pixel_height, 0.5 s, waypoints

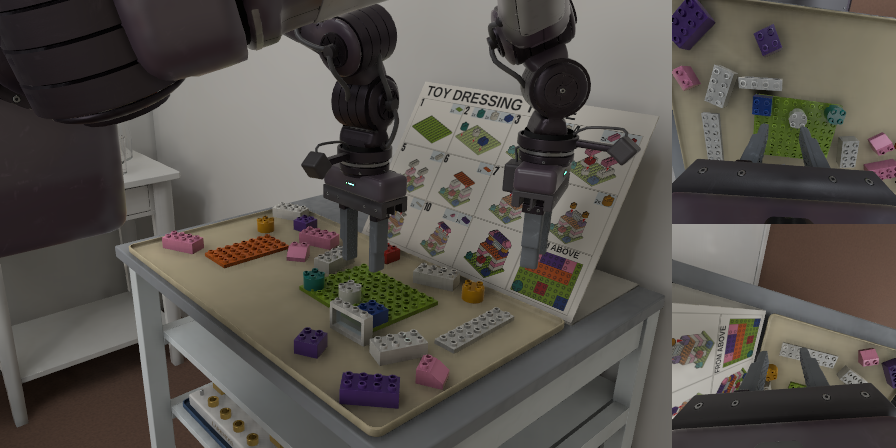R 254 312 731, 0 100 0, -48 0 -88, 42. L 38 336 769, 0 100 0, -66 0 76, 42. Base. Camera 422, 0 35 94, 100 0 0

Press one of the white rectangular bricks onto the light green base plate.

R533250110500500500500 L334235056500483500500 B500500500
